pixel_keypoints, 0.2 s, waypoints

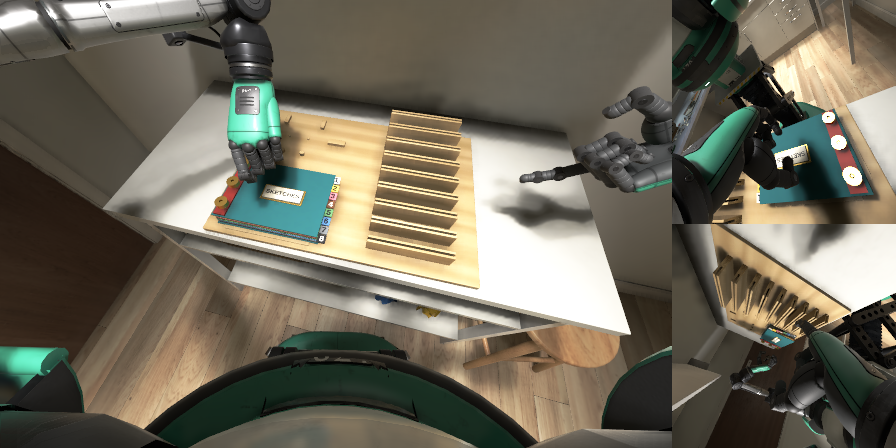R 315 -126 310, -90 -43 -6, -31 52 80, 56, tips 17 21 106, 26 143 97, 6 40 64, -10 38 59, -21 38 54. L -139 -103 436, -1 49 87, 0 -87 49, 23, tips 17 -20 106, 17 -73 108, 6 -43 74, -9 -40 65, -21 -39 60. Base. Head 1 52. Camera 447, 0 -50 -87

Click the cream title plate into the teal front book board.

R817415499776315507714384495i500499500m500500501r500500500l501500500 L384306478411392480410414486t500500500i500500500m500500500r500500499l500500500 E500500
